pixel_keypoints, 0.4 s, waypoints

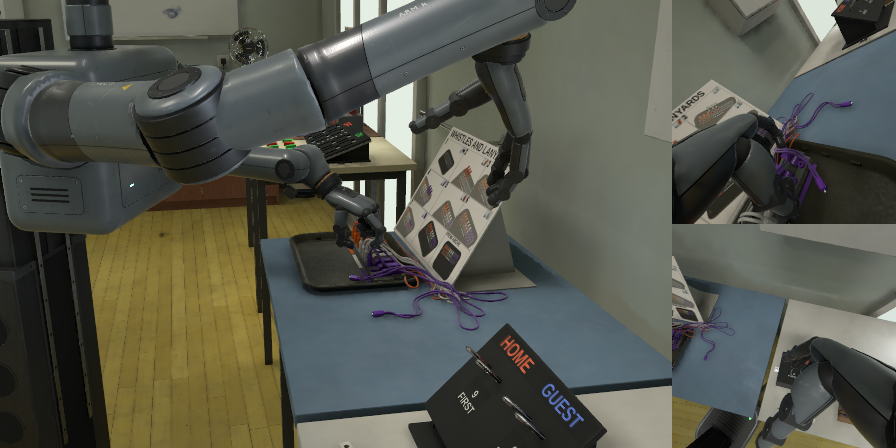R 147 -83 838, -56 61 56, 80 57 18, 96, tips 17 -13 122, 29 106 123, 6 107 125, -18 107 121. L 59 49 1462, 22 95 23, -87 8 49, 26, tips 17 -17 108, 27 -75 109, 6 -44 75, -13 -40 67. Base. Camera 558, -1 -95 -30

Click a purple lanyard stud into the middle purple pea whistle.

R692286499584352500657437499t500500500i500500500m500500500r500500500 L517454501517537499527539497t500495499i499510500m500500499r500500499 B500500500
